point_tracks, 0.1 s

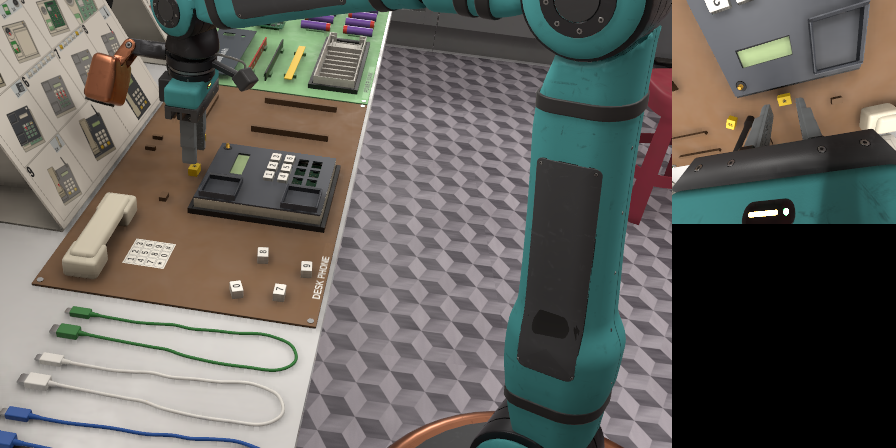R -212 -113 1174, -8 82 57, -15 56 -82, 33. Camera 635, 8 -82 -57
0: (191.2, 72.8, 1.106)
1: (198.1, 139.0, 1.196)
2: (187.6, 156.1, 1.153)

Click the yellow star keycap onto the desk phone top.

0: (191.3, 78.5, 1.110)
1: (198.0, 144.0, 1.200)
2: (187.7, 161.2, 1.157)
